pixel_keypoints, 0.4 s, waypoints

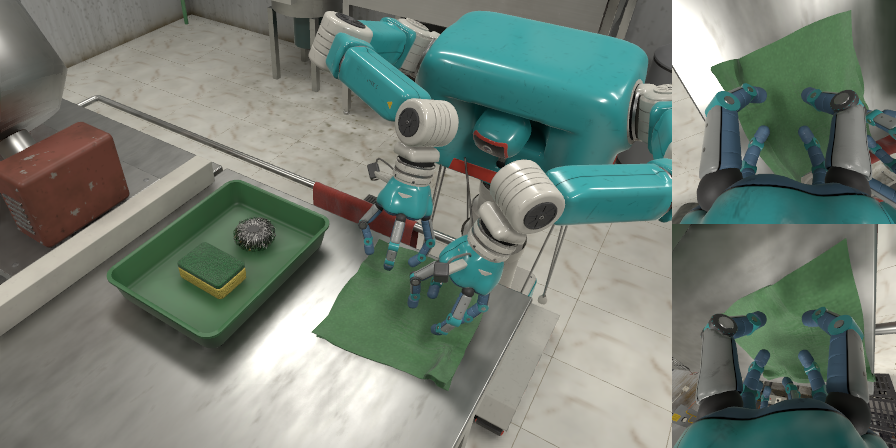R 88 47 890, -20 90 39, 96 25 -10, 55, tips 0 -34 123, 34 0 124, 0 35 123, -34 0 123. L 142 121 797, -41 72 56, -91 -36 -20, 55, tips 0 34 123, 33 0 123, 0 -35 124, -34 0 123. Camera 672, 0 -76 -65

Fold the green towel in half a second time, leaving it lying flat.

R555441475530535504569555473t500500500i500500500m500500500r501500500 L664535486592596507636602523t500500500i501500500m500501500r500500500
